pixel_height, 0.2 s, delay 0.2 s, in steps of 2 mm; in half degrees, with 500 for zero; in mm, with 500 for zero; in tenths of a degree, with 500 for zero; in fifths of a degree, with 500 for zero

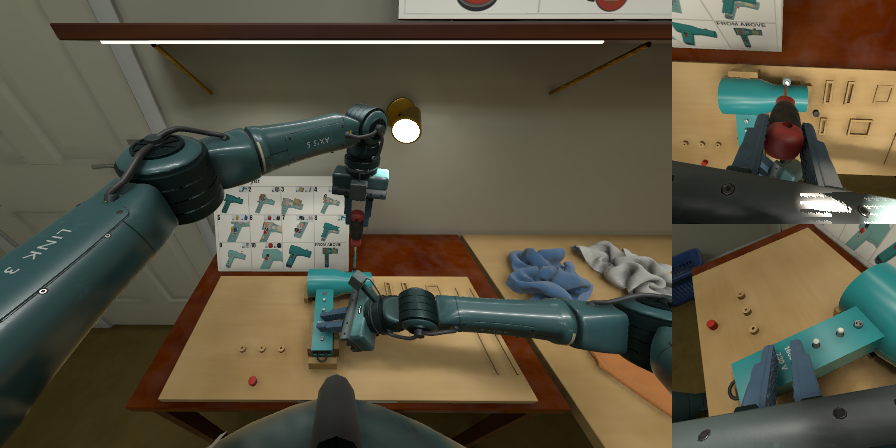R -24 474 258, -79 57 22, 26 0 96, 14. L 50 314 420, -1 100 -1, 98 1 -19, 31. Base. Head 0 38. Camera 1289, 0 61 79, 100 0 0

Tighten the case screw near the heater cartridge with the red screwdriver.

R324321407500500500500 L357219488501392500469
